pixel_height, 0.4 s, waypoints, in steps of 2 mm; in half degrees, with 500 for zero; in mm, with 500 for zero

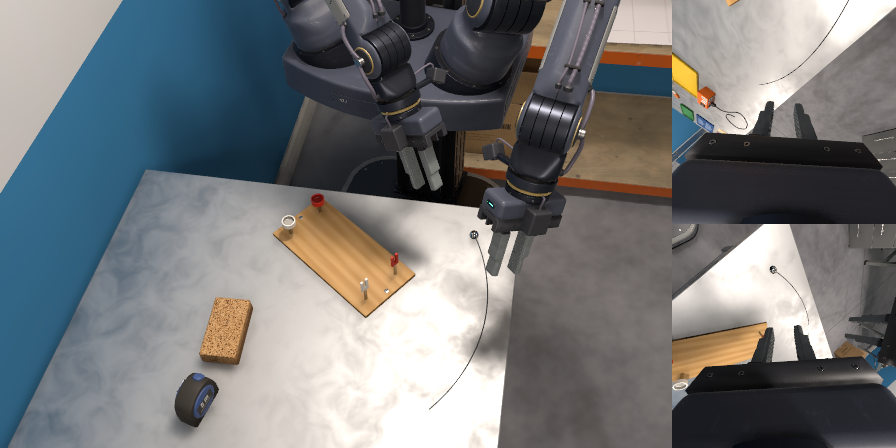R 57 913 773, 26 86 -43, 69 -48 -54, 28. L 159 917 605, -24 89 -39, 88 36 29, 28. Camera 1879, -8 79 60, 100 10 0

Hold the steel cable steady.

R457196466487457534500 L488298464498549474500
